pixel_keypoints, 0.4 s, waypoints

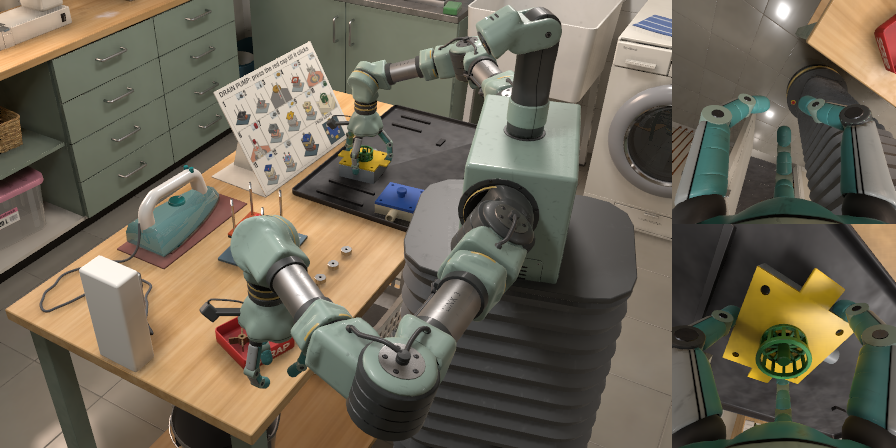R 78 -176 2041, 0 82 57, 43 -52 74, 108, tips 0 -58 147, 58 31 147, -55 30 147. L -95 223 1143, 0 82 57, -49 -49 72, 37, tips 0 27 146, 23 -13 146, -23 -13 146. Base. Camera 1060, 0 -82 -57

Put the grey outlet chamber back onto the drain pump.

R528340497519413500535385494t500531496i454476493m547475490 L434626500t500499500i500500500m500501500 B500500500
